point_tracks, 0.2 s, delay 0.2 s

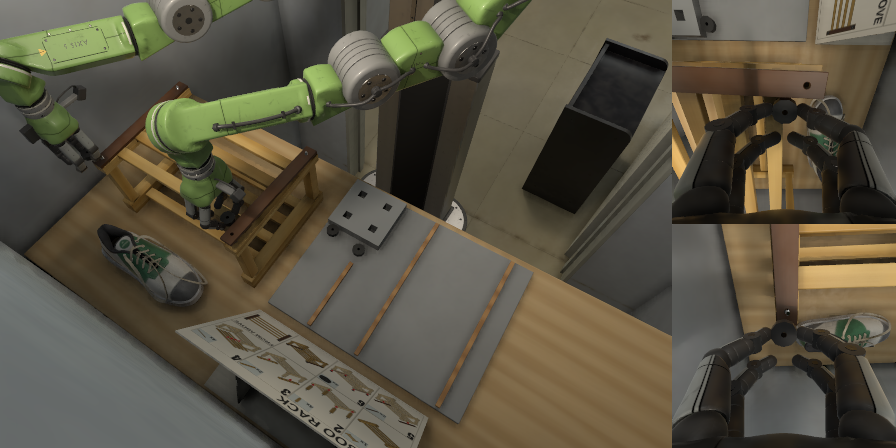R -540 -140 1014, 4 49 87, 83 47 -31, 25, tips 18 -20 147, 18 21 147, -18 17 146, -18 -17 146. L -227 -22 949, 5 50 86, -56 73 -39, 24, tips 18 20 147, 18 -19 147, -18 -11 144, -18 12 144. Base. Camera 1024, -4 -49 -87
0: (47.2, 117.8, 0.910)
1: (72.1, 152.2, 1.021)
2: (86.2, 161.2, 1.007)
3: (0.018, -0.020, 0.147)
4: (0.018, 0.021, 0.147)
5: (-0.018, 0.017, 0.146)
6: (-0.018, -0.017, 0.146)
10: (202.6, 176.2, 0.845)
11: (212.6, 219.8, 0.940)
12: (227.0, 203.8, 0.957)
13: (0.018, 0.020, 0.147)
14: (0.018, -0.019, 0.147)
15: (-0.018, -0.011, 0.144)
16: (-0.018, 0.012, 0.144)
base: (0.000, 0.000, 0.000)

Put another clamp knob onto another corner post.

0: (47.1, 117.9, 0.910)
1: (74.5, 153.9, 1.018)
2: (83.6, 159.7, 1.009)
3: (0.018, -0.014, 0.146)
4: (0.018, 0.013, 0.145)
5: (-0.018, 0.013, 0.145)
6: (-0.018, -0.012, 0.145)
10: (203.9, 177.2, 0.844)
11: (216.2, 218.1, 0.942)
12: (226.0, 207.2, 0.953)
13: (0.018, 0.019, 0.146)
14: (0.018, -0.015, 0.146)
15: (-0.018, -0.015, 0.145)
16: (-0.018, 0.016, 0.146)
base: (0.000, 0.000, 0.001)
